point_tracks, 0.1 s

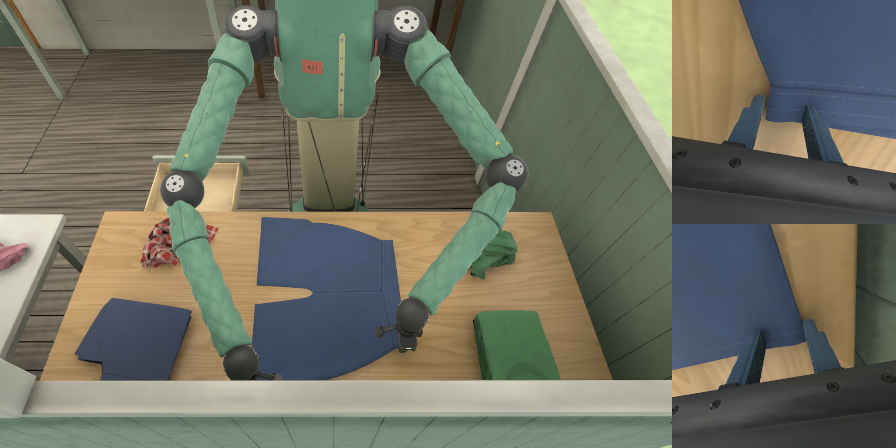R -238 466 1232, -1 57 82, 0 82 -57, 42. L 202 361 1309, -1 57 82, -1 -82 57, 42. Base. Camera 2116, 1 -57 -82
0: (245.9, 372.0, 1.134)
1: (253.8, 373.1, 1.250)
2: (251.5, 395.2, 1.214)
10: (406.3, 325.9, 1.210)
11: (399.8, 330.7, 1.326)
12: (401.7, 350.5, 1.291)
base: (0.000, 0.000, 0.000)

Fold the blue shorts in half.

0: (246.2, 372.4, 1.139)
1: (254.0, 373.5, 1.255)
2: (251.7, 395.5, 1.219)
10: (405.8, 326.6, 1.214)
11: (399.4, 331.5, 1.330)
12: (401.3, 351.2, 1.294)
